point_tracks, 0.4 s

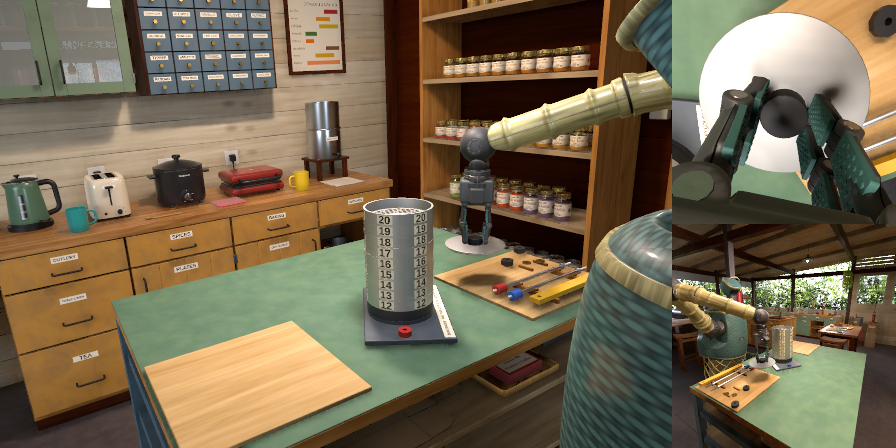R 359 27 1282, 4 96 27, 97 2 -24, 37. Camera 529, -6 -96 -27
0: (475.6, 188.1, 1.249)
1: (462.6, 233.3, 1.289)
2: (485.6, 233.9, 1.275)

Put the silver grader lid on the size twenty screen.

0: (461.0, 156.3, 1.199)
1: (450.8, 204.5, 1.237)
2: (469.6, 204.6, 1.226)
